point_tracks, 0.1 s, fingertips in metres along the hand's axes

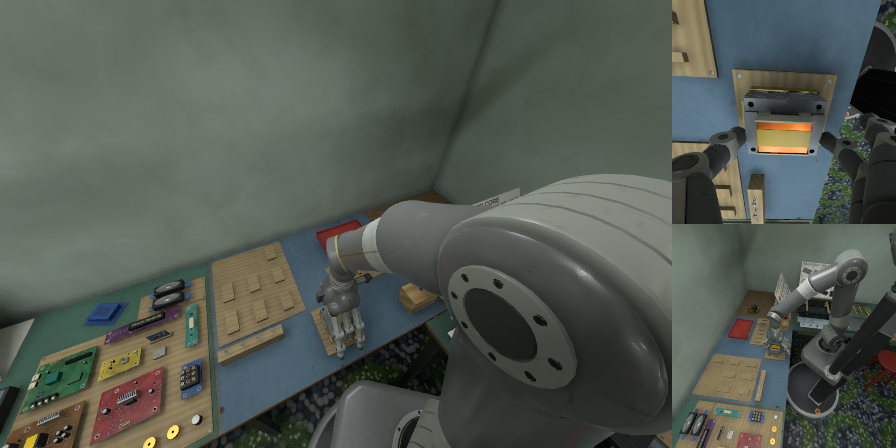R -4 279 678, -10 78 62, 43 60 -67, 92, tips 0 -59 176, 30 101 173, 0 56 179, -30 101 173. Base. Camera 734, 0 -73 -68
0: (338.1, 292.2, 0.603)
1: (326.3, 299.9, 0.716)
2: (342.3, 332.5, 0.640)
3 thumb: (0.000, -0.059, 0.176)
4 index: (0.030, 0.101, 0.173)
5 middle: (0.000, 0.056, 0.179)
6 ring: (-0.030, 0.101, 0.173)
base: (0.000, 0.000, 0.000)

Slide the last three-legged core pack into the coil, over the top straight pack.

0: (338.1, 292.1, 0.603)
1: (326.0, 299.3, 0.717)
2: (342.6, 333.1, 0.638)
3 thumb: (0.000, -0.062, 0.176)
4 index: (0.030, 0.100, 0.173)
5 middle: (0.000, 0.058, 0.179)
6 ring: (-0.030, 0.099, 0.174)
